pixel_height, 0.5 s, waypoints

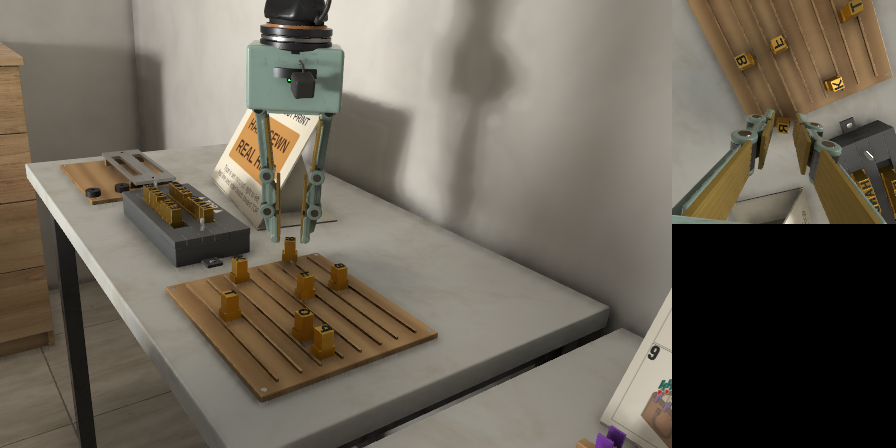R -46 308 784, 0 100 0, -100 0 -5, 28. Camera 369, 2 36 93, 100 -6 0

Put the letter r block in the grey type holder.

R289238037500500500500
